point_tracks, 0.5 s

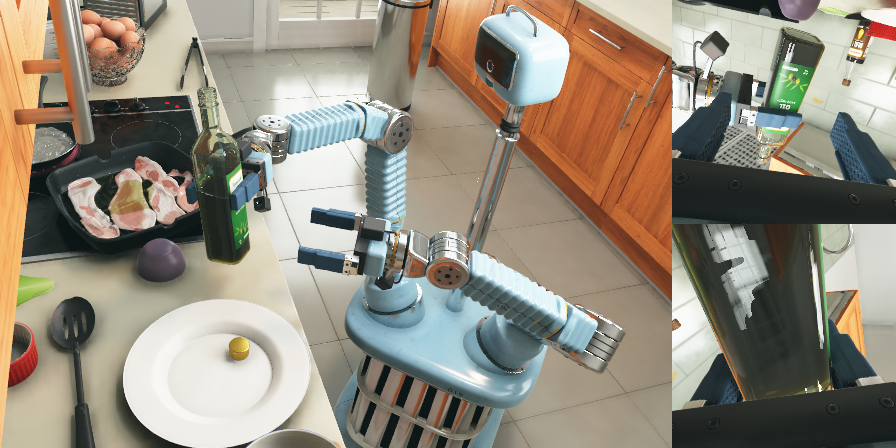R -189 -43 949, -30 50 -81, 95 14 -27, 66. L -39 18 993, -98 -18 7, -17 60 -78, 94. Camera 1670, 10 -78 -62
0: (245.9, 162.4, 1.046)
1: (189.1, 191.8, 0.960)
2: (238.9, 198.6, 0.937)
10: (383.9, 247.5, 0.985)
11: (303.9, 256.7, 0.949)
12: (317.7, 213.4, 1.038)

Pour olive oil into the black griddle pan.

0: (262.9, 183.5, 1.072)
1: (220.3, 220.1, 0.981)
2: (266.4, 228.1, 0.974)
10: (384.1, 247.5, 0.985)
11: (304.1, 256.7, 0.948)
12: (317.8, 213.4, 1.038)
